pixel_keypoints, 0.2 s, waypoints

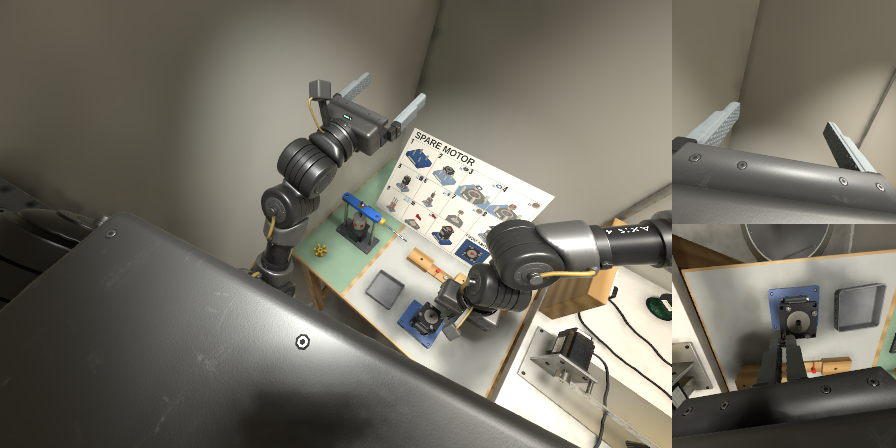R 270 217 595, 0 53 85, -83 -47 29, 8. L 96 -235 442, 68 -70 20, 71 56 -44, 110. Base. Camera 770, 0 -53 -85

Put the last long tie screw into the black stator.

R633614509615637510607630506 L507365500 B500500500
